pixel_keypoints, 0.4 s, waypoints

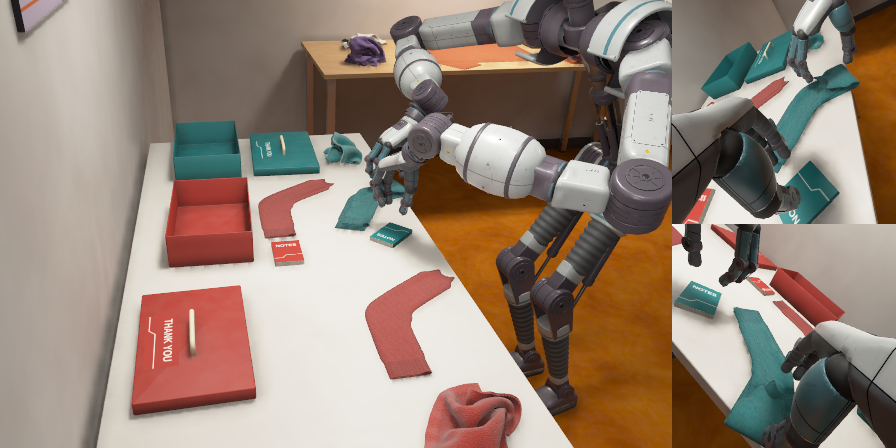R 158 -149 1837, -14 91 40, -84 10 -53, 78, tips 21 9 153, 30 107 155, 6 107 154. L 151 -54 1592, -3 88 47, 62 39 -68, 41, tips 21 -28 154, 30 -88 155, 6 -89 155. Base. Camera 789, 2 -88 -47

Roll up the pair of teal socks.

R560370500567427501538429500t500496500i500504500m500504500 L561402500567475498548460502t500500500i500501500m500500500
